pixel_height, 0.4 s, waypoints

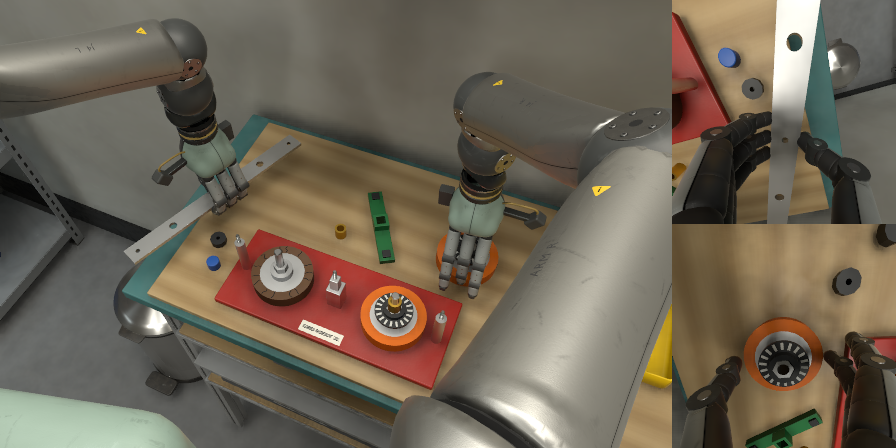R 190 784 503, 6 100 -3, -37 -1 -93, 97, tips 0 -60 149, 23 76 146, 0 55 150, -23 76 146. L -231 767 616, 0 100 -1, -71 0 71, 26, tips 0 23 145, 23 -20 147, 0 -20 146, -23 -20 146. Base. Camera 838, -3 82 58, 100 4 0

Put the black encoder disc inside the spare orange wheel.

R469247054500501500529t500484496i500498500m500519496r500498501 L217191072500500500485t500473489i500516494m500515494r500515495 B500500500
